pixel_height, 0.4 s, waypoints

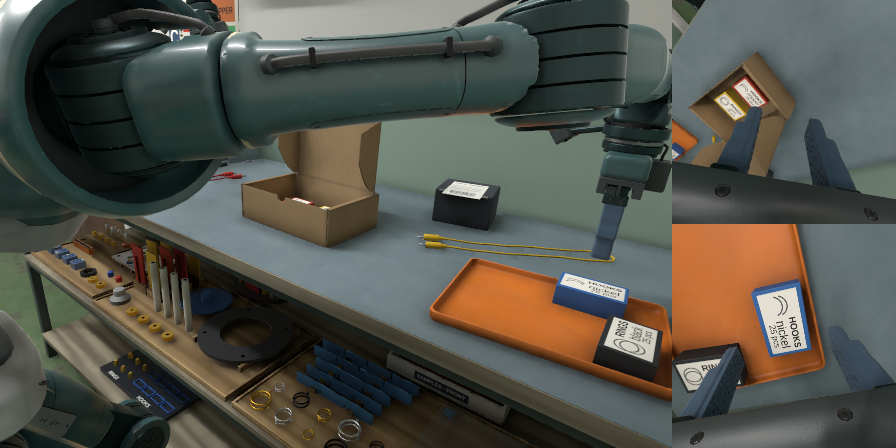R 372 202 534, 0 100 1, 57 -1 82, 77. L -254 36 985, 27 94 -21, 2 21 98, 40. Base. Camera 307, 1 34 94, 100 -4 0

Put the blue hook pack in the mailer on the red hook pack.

R593282040500502500500 B500500500
